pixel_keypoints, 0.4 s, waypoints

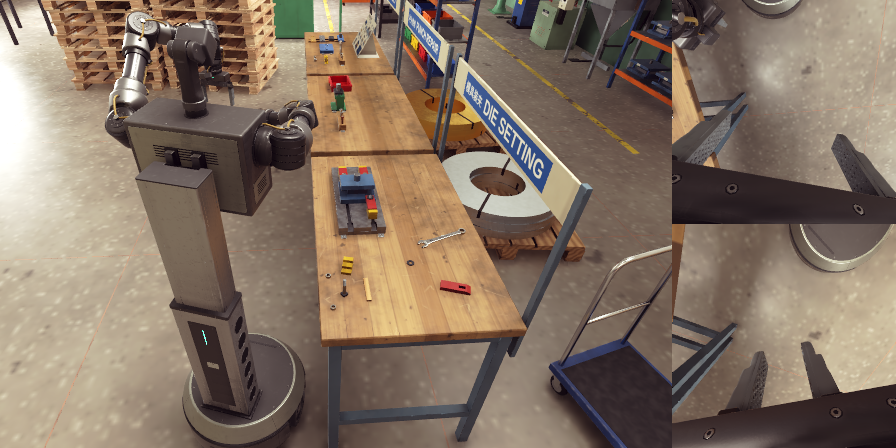R -319 -187 1867, -1 78 62, -77 39 -51, 38. L -491 -515 1783, -1 78 62, -97 -16 18, 110. Base. Camera 1163, 1 -78 -62

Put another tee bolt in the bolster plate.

R442413475449446476438453476 L378273500 B500500500
